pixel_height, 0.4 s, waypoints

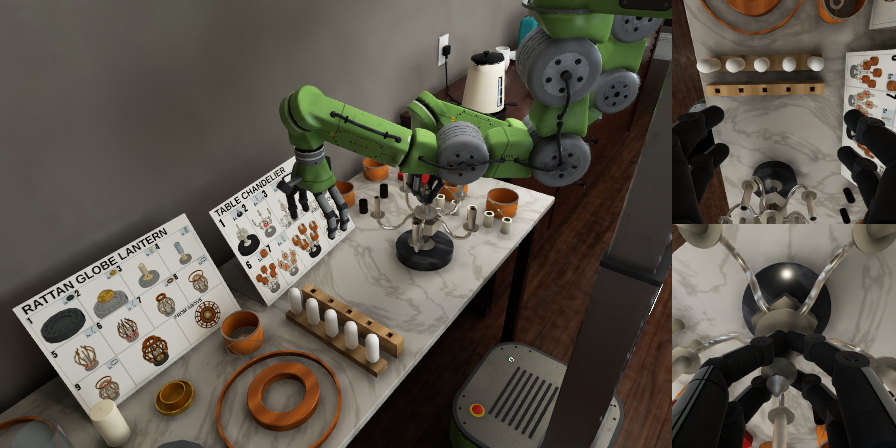R 190 720 1103, 3 100 4, -94 4 -34, 0, tips 20 -3 146, 18 7 148, -18 7 148, -18 -2 145. L -87 596 847, 0 100 0, -72 0 69, 100, tips 18 58 147, 18 -58 147, -18 -58 147, -18 58 147. Base. Camera 923, -5 58 81, 100 8 0

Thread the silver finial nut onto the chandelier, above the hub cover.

R425194203501608500500t499512494i500479489m500480489r500514493 L317219327500500500501t500500500i500500500m500500500r500500500
